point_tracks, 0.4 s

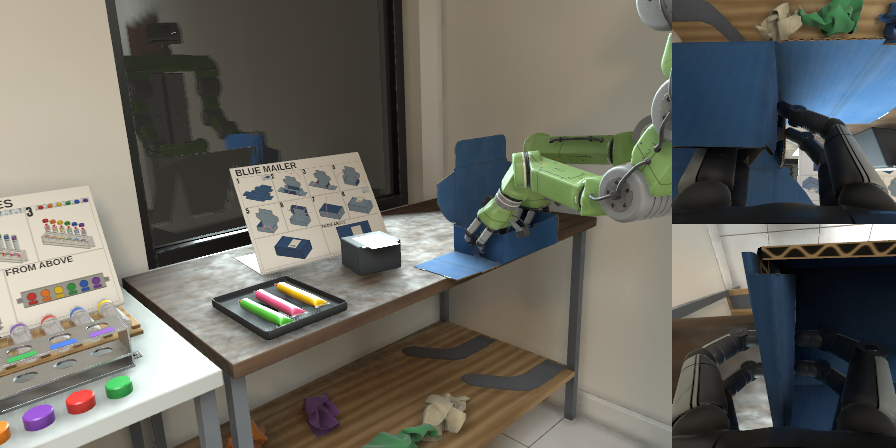R 564 37 1453, 3 96 29, -80 19 -56, 19, tips 19 -18 127, 18 18 126, -18 18 126, -18 -16 127. L 367 57 1298, -26 72 65, -82 18 -54, 0, tips 18 -3 141, 18 -16 147, -18 -6 143, -18 8 144. Base. Camera 426, -7 -97 -24
0: (533.4, 195.4, 1.418)
1: (533.5, 234.2, 1.464)
2: (525.7, 237.0, 1.442)
3: (0.019, -0.018, 0.127)
4: (0.018, 0.018, 0.126)
5: (-0.018, 0.018, 0.126)
6: (-0.018, -0.016, 0.127)
10: (498.8, 211.0, 1.220)
11: (474.3, 245.8, 1.293)
12: (479.5, 244.2, 1.303)
13: (0.018, -0.003, 0.141)
14: (0.018, -0.016, 0.147)
15: (-0.018, -0.006, 0.143)
16: (-0.018, 0.008, 0.144)
base: (0.000, 0.000, 0.000)

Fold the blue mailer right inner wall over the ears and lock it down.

0: (532.7, 192.9, 1.415)
1: (532.8, 232.0, 1.461)
2: (525.2, 234.6, 1.440)
3: (0.019, -0.017, 0.127)
4: (0.018, 0.016, 0.126)
5: (-0.018, 0.016, 0.126)
6: (-0.018, -0.015, 0.126)
10: (498.9, 211.4, 1.221)
11: (474.3, 246.1, 1.293)
12: (479.5, 244.5, 1.304)
13: (0.018, -0.013, 0.134)
14: (0.018, -0.001, 0.142)
15: (-0.018, 0.010, 0.135)
16: (-0.018, -0.008, 0.136)
